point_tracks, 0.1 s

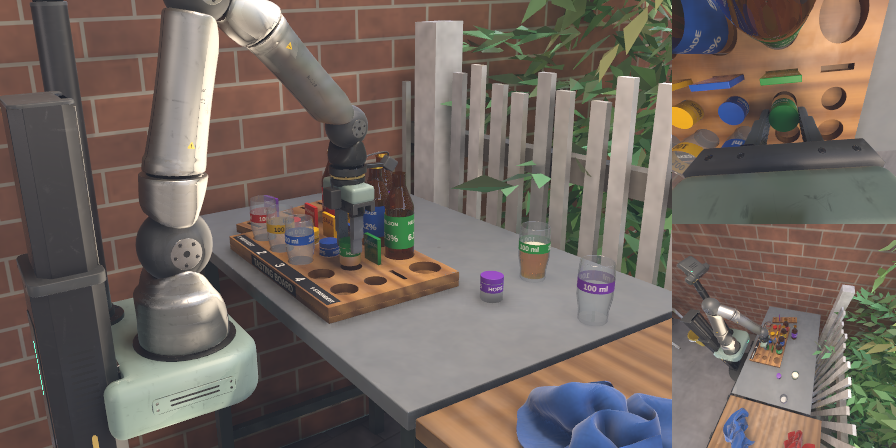R 25 36 1297, 3 95 32, 50 26 -82, 39. Base. Camera 522, -3 -95 -32
0: (346.9, 180.7, 1.259)
1: (340.4, 237.6, 1.322)
2: (356.7, 246.5, 1.273)
base: (0.000, 0.000, 0.000)

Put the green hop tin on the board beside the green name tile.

0: (346.9, 181.2, 1.259)
1: (341.1, 238.4, 1.320)
2: (356.0, 246.6, 1.275)
